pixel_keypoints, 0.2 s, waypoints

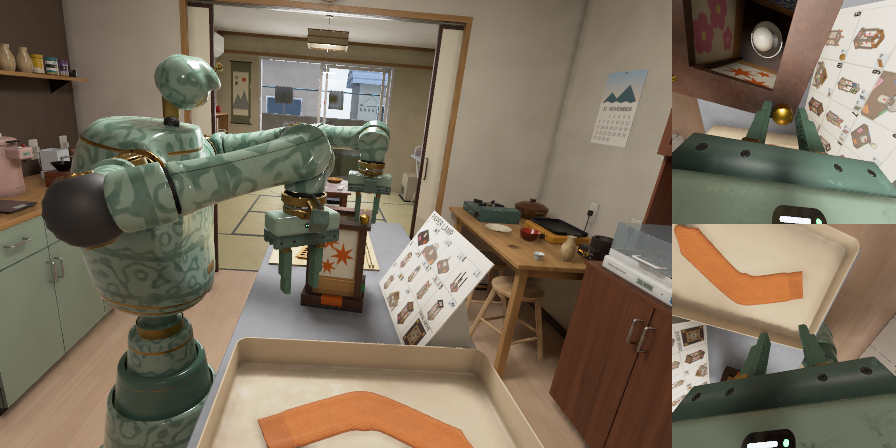R -60 96 631, -7 95 30, -84 10 -53, 40. L 79 -16 1030, -9 95 29, 100 10 -2, 33. Base. Camera 1405, 7 -95 -30

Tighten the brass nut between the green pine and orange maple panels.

R467481500 L533424500536489512519490487 B500500500
